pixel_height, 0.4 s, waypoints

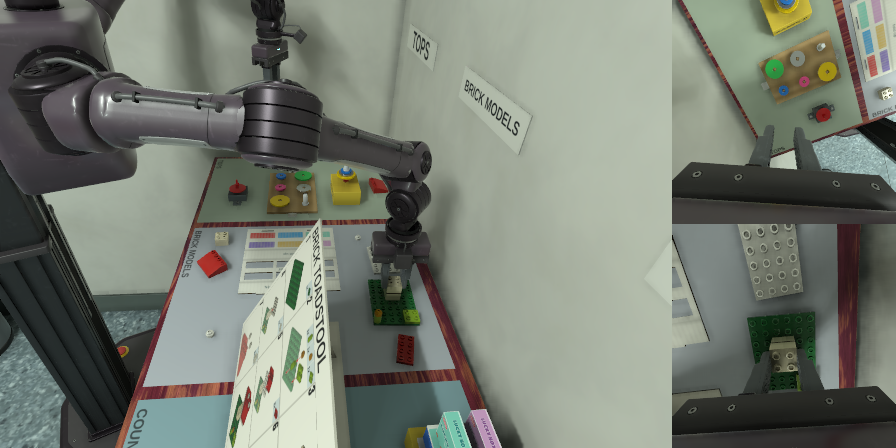R 149 593 602, 0 100 0, 100 0 3, 30. L -162 351 1095, 0 100 0, -39 0 -92, 25. Base. Camera 642, 2 59 80, 100 -4 0

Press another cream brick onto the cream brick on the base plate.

R392285036500500500470 L271088291500500500500 B500500500
